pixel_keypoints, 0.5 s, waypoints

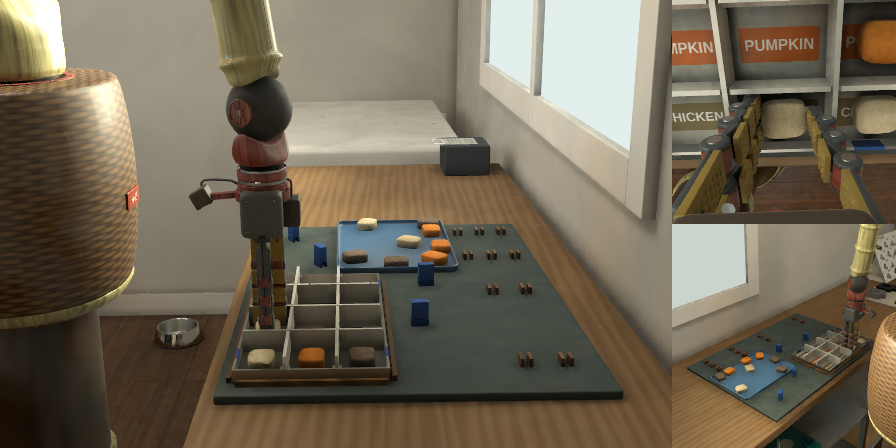R -90 123 1153, 2 96 28, 0 28 -96, 38. Camera 487, -2 -96 -28

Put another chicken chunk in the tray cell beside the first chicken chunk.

R427513502433628505429656499
